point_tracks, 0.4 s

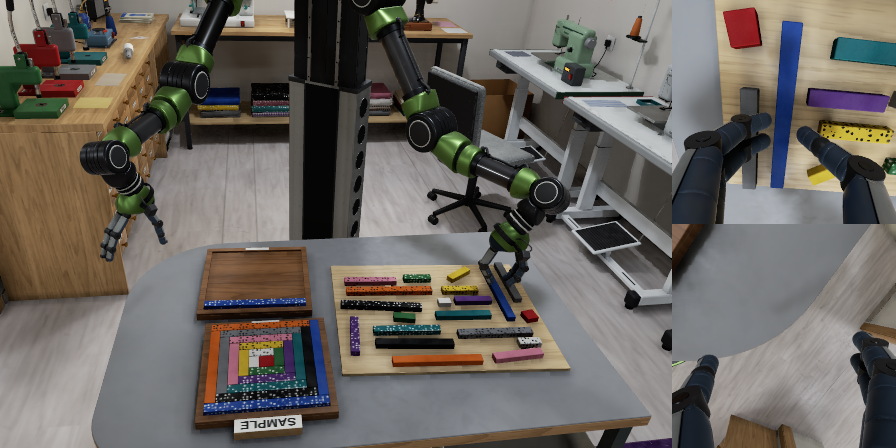R -475 52 1277, -11 93 34, -61 21 -76, 126, tips 0 -75 146, 12 74 147, -12 74 147. L 396 131 1297, -4 86 51, -100 1 -9, 24, tips 0 21 146, 12 -20 147, -12 -20 147. Base. Camera 828, 4 -85 -52
0: (134.4, 197.1, 1.236)
1: (161.5, 238.0, 1.333)
2: (106.3, 252.6, 1.221)
3: (0.000, -0.075, 0.146)
4: (0.012, 0.074, 0.147)
5: (-0.012, 0.074, 0.147)
10: (509.0, 235.2, 1.236)
11: (490.0, 277.5, 1.295)
12: (507.9, 277.1, 1.299)
13: (0.000, 0.021, 0.146)
14: (0.012, -0.020, 0.147)
15: (-0.012, -0.020, 0.147)
base: (0.000, 0.000, 0.000)

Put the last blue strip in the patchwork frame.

0: (134.2, 197.2, 1.236)
1: (161.4, 238.0, 1.333)
2: (106.1, 252.7, 1.221)
10: (509.4, 236.2, 1.239)
11: (489.9, 277.9, 1.300)
12: (507.8, 277.6, 1.304)
